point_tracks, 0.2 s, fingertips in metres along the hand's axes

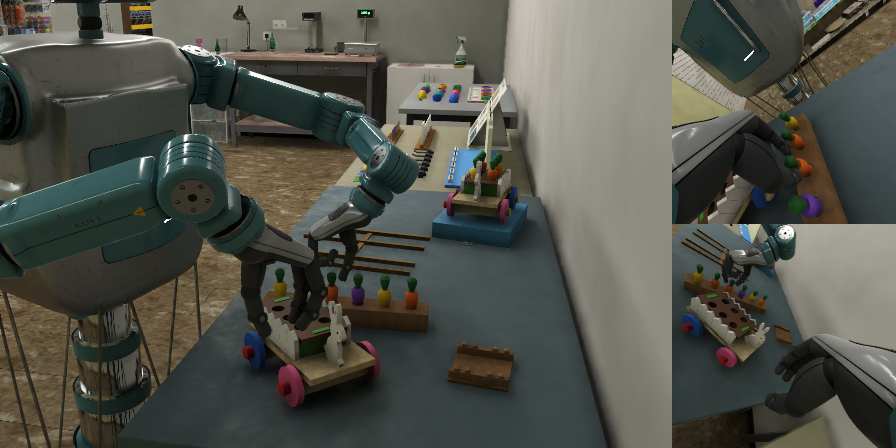R -64 115 787, 0 95 33, 81 -19 55, 30, tips 15 25 124, 24 69 125, 6 69 125. L -9 90 1188, 0 95 32, 99 -4 11, 14, tips 15 -26 124, 16 -67 126, 7 -43 74. Base. Camera 1403, 0 -95 -32
0: (277.6, 224.3, 0.748)
1: (262.3, 326.1, 0.773)
2: (298.3, 314.7, 0.800)
3 thumb: (0.015, 0.025, 0.124)
4 index: (0.024, 0.069, 0.125)
5 middle: (0.006, 0.069, 0.125)
10: (329.5, 209.2, 1.150)
11: (339.4, 273.0, 1.190)
12: (320.3, 273.9, 1.186)
13 thumb: (0.015, -0.026, 0.124)
14 index: (0.016, -0.067, 0.126)
15 middle: (0.007, -0.043, 0.074)
base: (0.000, 0.000, 0.000)

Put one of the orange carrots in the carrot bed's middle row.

0: (277.6, 224.4, 0.748)
1: (262.2, 326.2, 0.773)
2: (298.4, 314.7, 0.800)
3 thumb: (0.016, 0.024, 0.125)
10: (329.5, 209.3, 1.150)
11: (337.5, 273.1, 1.190)
12: (322.1, 273.8, 1.187)
13 thumb: (0.015, -0.031, 0.124)
14 index: (0.016, -0.061, 0.126)
15 middle: (0.007, -0.043, 0.075)
